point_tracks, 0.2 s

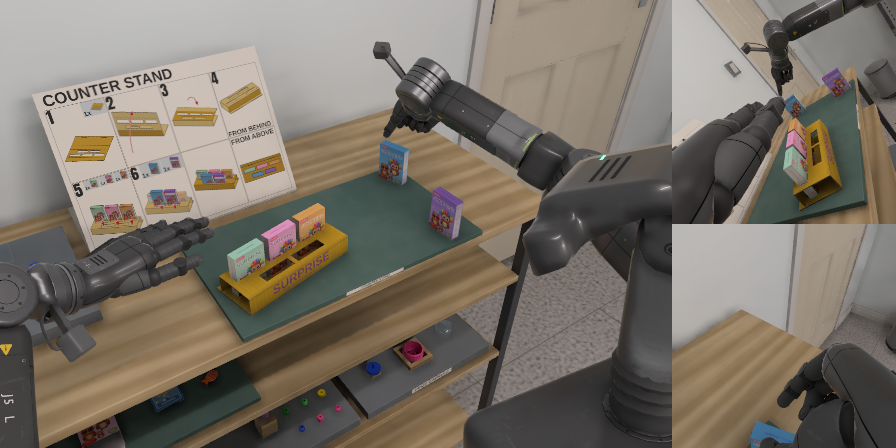R 120 -194 1186, -41 47 78, 63 -47 62, 17, tips 15 24 125, 15 69 125, 6 43 74, -10 40 66, -22 39 59. L -223 95 781, 30 47 83, -55 80 -25, 30, tips 55 -104 75, 27 -143 97, 4 -153 102, -17 -142 101, -39 -121 88. Base. Camera 697, 0 -80 -60
0: (426.4, 87.6, 1.092)
1: (389.2, 129.9, 1.174)
2: (399.8, 123.1, 1.197)
3: (0.015, 0.024, 0.125)
4: (0.015, 0.069, 0.125)
5: (0.006, 0.043, 0.074)
6: (-0.010, 0.040, 0.066)
7: (-0.022, 0.039, 0.059)
10: (110.3, 256.7, 0.681)
11: (154.4, 310.5, 0.775)
12: (177.7, 279.2, 0.787)
13: (0.055, -0.104, 0.075)
14: (0.027, -0.143, 0.097)
15: (0.004, -0.153, 0.102)
16: (-0.017, -0.142, 0.101)
17: (-0.039, -0.121, 0.088)
base: (0.000, 0.000, 0.000)

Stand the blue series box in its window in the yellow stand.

0: (424.8, 101.4, 1.109)
1: (388.3, 142.1, 1.192)
2: (398.7, 135.2, 1.215)
7: (-0.021, 0.038, 0.059)
10: (110.3, 256.7, 0.681)
11: (154.5, 310.5, 0.775)
12: (177.7, 279.3, 0.787)
16: (-0.018, -0.145, 0.097)
17: (-0.040, -0.123, 0.085)
